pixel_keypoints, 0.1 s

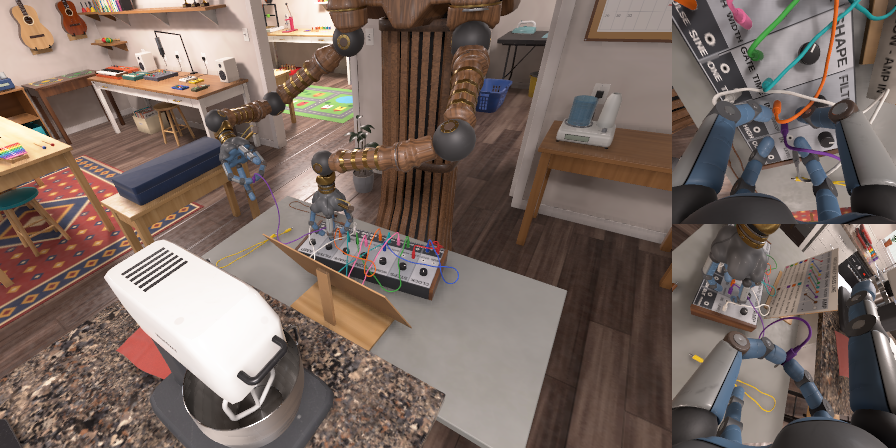R -287 -151 1225, 55 81 -21, -79 41 -45, 3, tips 0 -10 162, 122 0 175, 0 13 163, -116 0 177. L -15 26 1307, 9 80 59, 0 59 -80, 51, tips 0 35 178, 36 0 178, 0 -35 179, -36 0 179. Base. Camera 879, -9 -80 -59

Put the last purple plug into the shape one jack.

R402396500420434498416435502t500523478i506500495m500465461r500500500 L492465494495515491495496498t500499500i500500500m500500500r500500500 B500500500
